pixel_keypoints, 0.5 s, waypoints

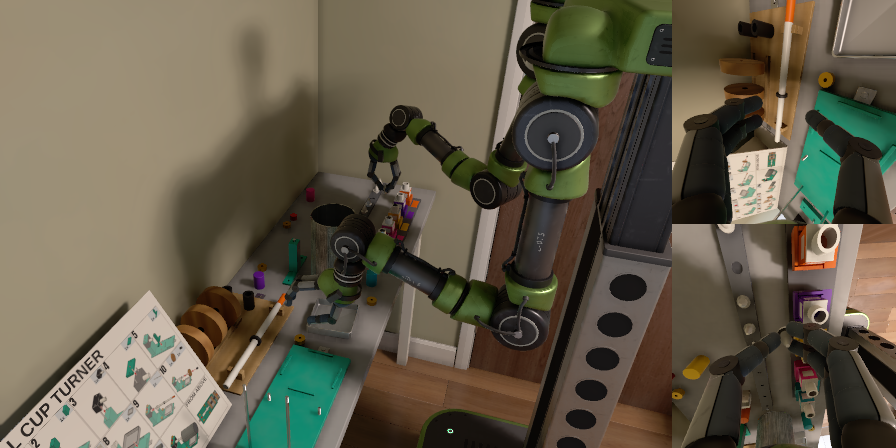R 152 -119 1789, 8 85 51, 96 8 -28, 5, tips 0 -12 146, 12 11 147, -12 11 147. L -73 184 1254, -69 48 55, 66 72 20, 47, tips 0 33 145, 12 -31 147, -12 -31 147. Base. Camera 1751, 2 -85 -53

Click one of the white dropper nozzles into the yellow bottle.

R557399460555453461560453463t500503499i500498499m500496499 L503590500477642500454607499t500500500i500499500m500499500
